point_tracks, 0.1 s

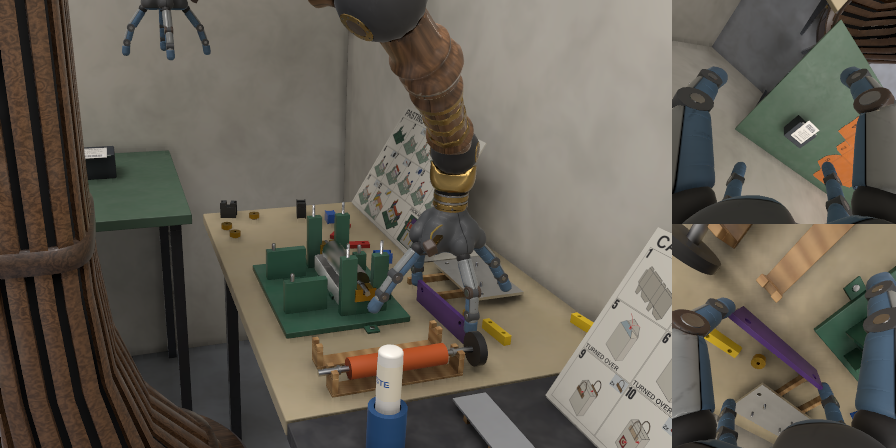R 194 139 1238, -2 94 35, -35 -34 87, 177, tips 0 -99 179, 133 0 167, 0 98 179, -134 0 167. L -473 -489 1898, -3 94 35, 31 34 -89, 195, tips 0 110 179, 110 0 179, 0 -110 179, -110 0 179. Base. Camera 605, 2 -94 -35
0: (446.3, 238.0, 1.195)
1: (469.4, 324.2, 1.152)
2: (416.4, 276.9, 1.324)
3: (0.000, -0.099, 0.179)
4: (0.133, 0.000, 0.167)
5: (0.000, 0.098, 0.179)
6: (-0.134, 0.000, 0.167)
10: (163.5, 3.5, 1.856)
11: (169.6, 53.0, 1.802)
12: (163.1, 44.4, 1.994)
13: (0.000, 0.110, 0.179)
14: (0.110, 0.000, 0.179)
15: (0.000, -0.110, 0.179)
16: (-0.110, 0.000, 0.179)
base: (0.000, 0.000, 0.000)

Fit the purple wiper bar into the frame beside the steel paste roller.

0: (447.3, 236.1, 1.195)
1: (468.1, 320.3, 1.158)
2: (419.0, 276.6, 1.317)
3: (0.000, -0.096, 0.180)
4: (0.134, 0.000, 0.167)
5: (0.000, 0.095, 0.180)
